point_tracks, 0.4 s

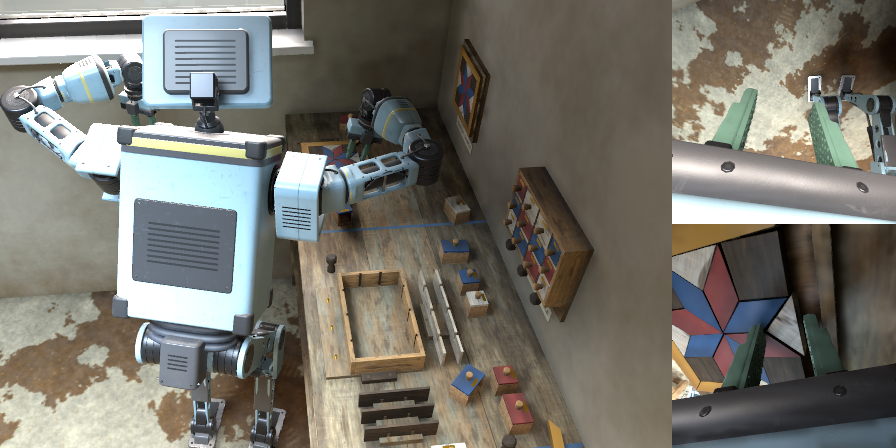R 63 -215 1979, -27 73 63, 95 12 27, 37. L -584 -290 1922, -2 74 67, 92 28 -29, 49. Base. Camera 1211, 2 -74 -68
0: (366.6, 123.5, 1.903)
1: (346.4, 153.5, 1.971)
2: (363.5, 156.3, 1.987)
10: (137.4, 94.2, 1.842)
11: (154.4, 131.2, 1.912)
12: (135.7, 125.9, 1.932)
base: (0.000, 0.000, 0.000)

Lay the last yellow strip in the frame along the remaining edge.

0: (368.7, 108.4, 1.857)
1: (348.5, 139.5, 1.927)
2: (366.2, 143.1, 1.939)
